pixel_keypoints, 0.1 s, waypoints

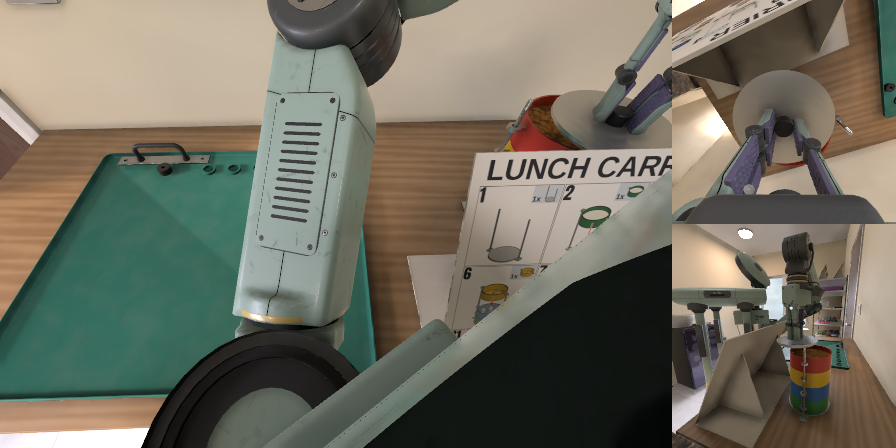R 333 -135 333, 0 57 82, -94 -28 19, 22. Base. Head -33 55. Camera 437, 0 -57 -82

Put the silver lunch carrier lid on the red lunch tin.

R877149539796340528762331524 B500500500 E501500
